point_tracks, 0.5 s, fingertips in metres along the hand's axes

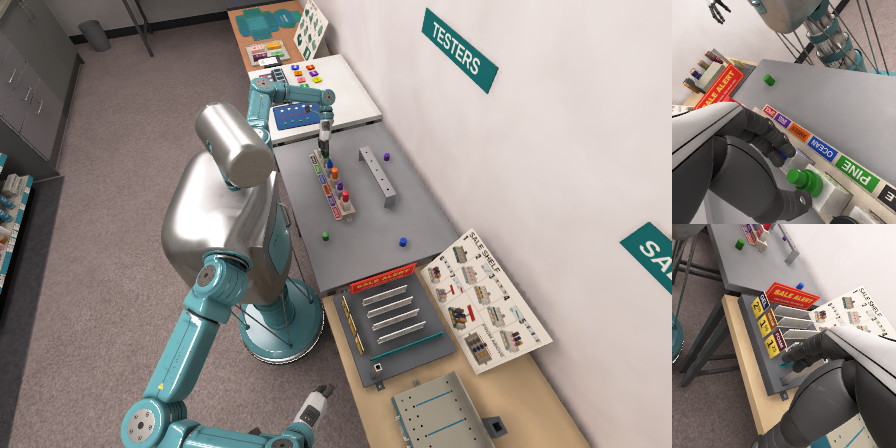R -55 478 797, 2 56 83, 54 -70 47, 96, tips 15 -12 123, 24 105 124, 4 106 125. L -49 -343 1436, 3 57 82, -5 -82 57, 38, tips 16 -21 124, 24 -74 125, 6 -74 125. Base. Camera 1114, -2 -56 -83
0: (309.3, 406.5, 0.698)
1: (300.1, 433.3, 0.770)
2: (325.9, 388.6, 0.824)
3 thumb: (0.015, -0.012, 0.123)
4 index: (0.024, 0.105, 0.124)
5 middle: (0.004, 0.106, 0.125)
10: (322.8, 127.2, 1.337)
11: (324.1, 144.3, 1.453)
12: (324.5, 152.9, 1.420)
13 thumb: (0.016, -0.021, 0.124)
14 index: (0.024, -0.074, 0.125)
15 middle: (0.006, -0.074, 0.125)
base: (0.000, 0.000, 0.000)

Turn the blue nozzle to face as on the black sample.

0: (309.4, 406.5, 0.698)
1: (300.1, 433.3, 0.770)
2: (325.9, 388.6, 0.824)
4 index: (0.023, 0.106, 0.124)
10: (324.4, 123.4, 1.287)
11: (325.3, 141.4, 1.402)
12: (326.5, 150.2, 1.370)
